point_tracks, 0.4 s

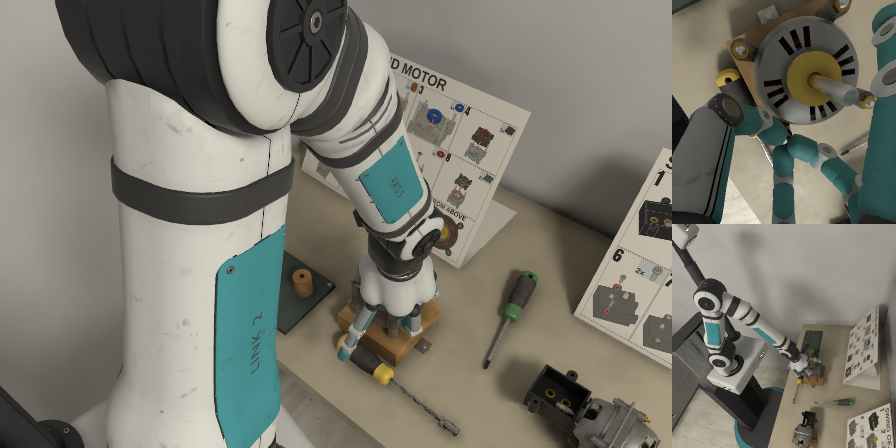R 85 122 836, 5 50 86, 88 38 -27, 6, tips 0 -10 133, 97 -32 141, 7 8 133, -7 9 133, -98 -32 141. Base. Camera 817, -6 -69 -73
0: (396.4, 270.7, 0.733)
1: (384.6, 302.0, 0.840)
2: (400.4, 309.2, 0.833)
3: (0.000, -0.010, 0.133)
4: (0.097, -0.032, 0.141)
5: (0.007, 0.008, 0.133)
6: (-0.007, 0.009, 0.133)
7: (-0.098, -0.032, 0.141)
base: (0.000, 0.000, 0.000)

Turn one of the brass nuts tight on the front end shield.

0: (396.3, 270.9, 0.733)
1: (387.6, 301.7, 0.841)
2: (397.5, 310.6, 0.833)
3: (0.000, 0.007, 0.117)
4: (0.091, -0.030, 0.144)
5: (-0.003, -0.005, 0.119)
6: (0.004, -0.005, 0.118)
7: (-0.095, -0.031, 0.142)
